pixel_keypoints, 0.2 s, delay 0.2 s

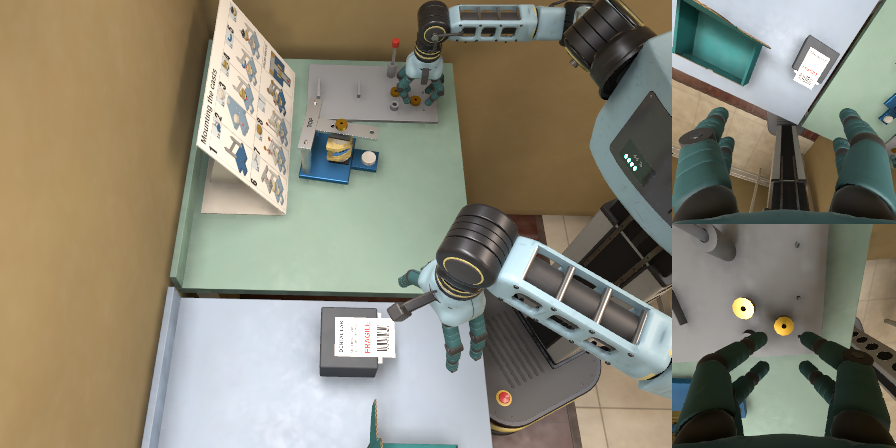R 199 -315 1388, -2 47 88, 100 9 -2, 33, tips 19 -25 131, 19 25 131, -19 25 131, -19 -25 131. L 143 126 790, -2 47 88, -43 -80 42, 112, tips 19 66 131, 19 -66 131, -19 -66 131, -19 66 131. Camera 1139, 2 -47 -88

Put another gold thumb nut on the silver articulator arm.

R587264518570314517588317517t500500500i500500500m500500500r500500500 L619586500
